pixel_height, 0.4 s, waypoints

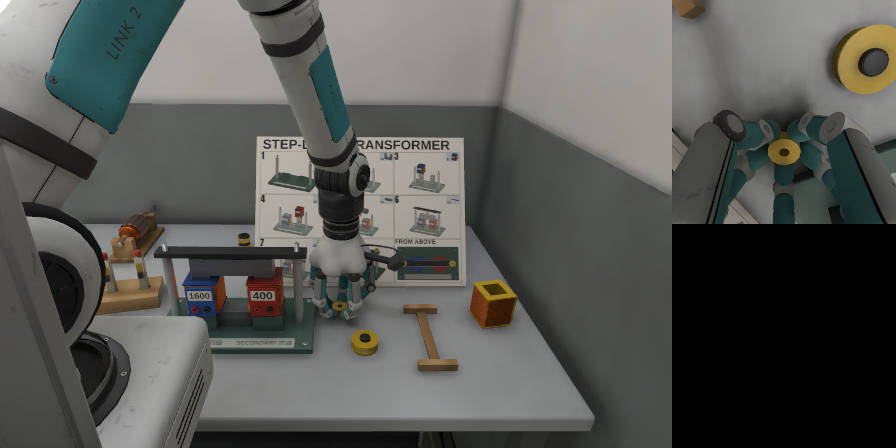R 11 469 635, 0 100 0, -98 0 -17, 22, tips 0 -19 146, 18 -6 145, 12 15 146, -11 15 146, -18 -6 145. Base. Camera 486, 0 43 90, 100 -1 0

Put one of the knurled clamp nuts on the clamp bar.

R339289052500500500486t500509495i487504493m491490493r509488492l513504493 B500500500
